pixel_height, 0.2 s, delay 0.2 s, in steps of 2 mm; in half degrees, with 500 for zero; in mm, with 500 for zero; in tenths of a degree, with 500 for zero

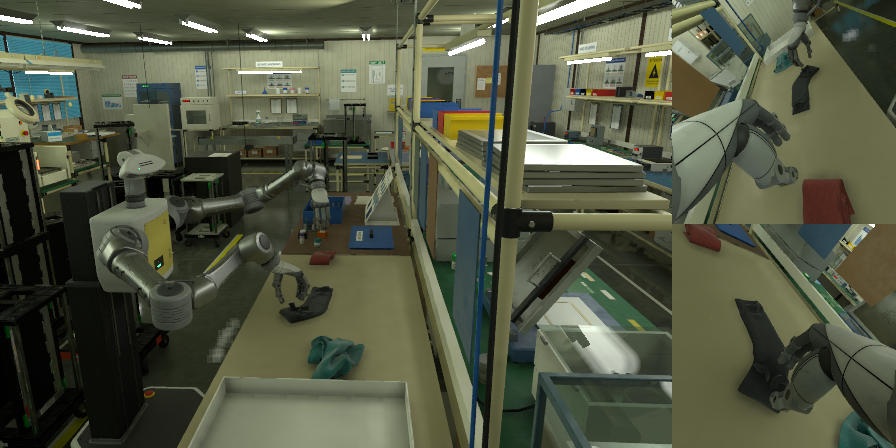R -161 684 1555, 3 100 1, 87 -3 48, 46, tips 14 20 134, 25 82 136, 6 82 135, -11 82 131. L -80 569 2035, 0 100 -1, -27 1 96, 43, tips 14 -21 134, 25 -81 136, 7 -81 135, -11 -81 132. Base. Camera 1560, 0 27 96, 100 1 0

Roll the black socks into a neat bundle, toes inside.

R286303426508500486501t500500501r500500500 L317223496500500500501t500500500i500500500m500499500r500500500 B500500500
